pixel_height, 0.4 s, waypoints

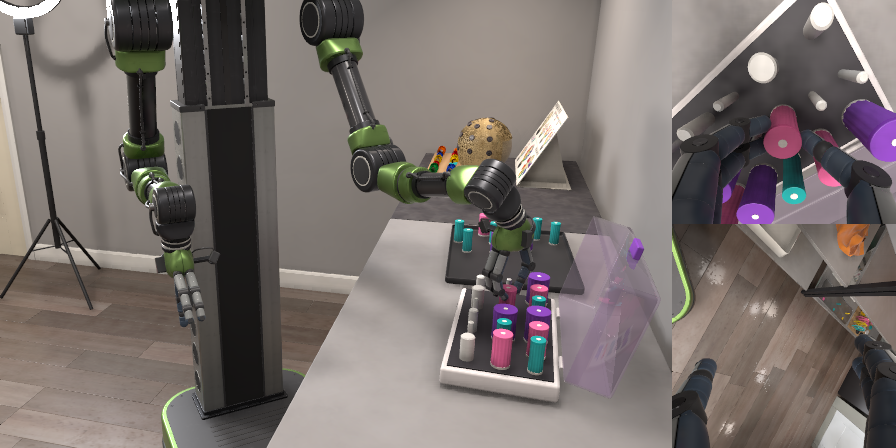R -301 603 1154, 21 87 -45, 37 -49 -79, 126, tips 0 -75 146, 12 74 147, -12 74 147. L 346 536 1148, 0 100 -2, 87 1 50, 26, tips 0 23 145, 12 -21 146, -12 -21 147. Base. Camera 636, 0 33 94, 100 0 0

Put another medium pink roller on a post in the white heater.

R188316032500500500500i500500500m500500500 L507288099500500500502t500502500i500498500m500499500 B500500500
